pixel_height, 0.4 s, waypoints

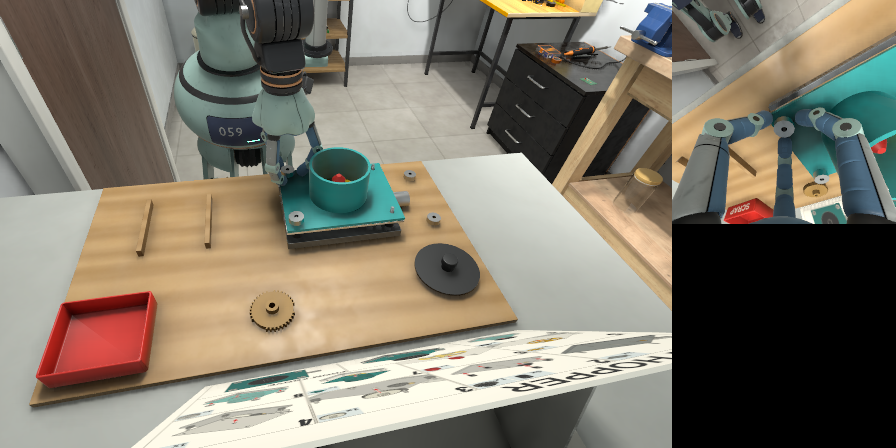R -65 400 527, 0 100 -1, 65 -1 -76, 31, tips 0 -24 146, 21 11 146, -19 12 146. Base. Camera 470, 3 71 71, 100 -5 0

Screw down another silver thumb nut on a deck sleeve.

R286163082500500500496t500503500i496500500m502497500 B500500500
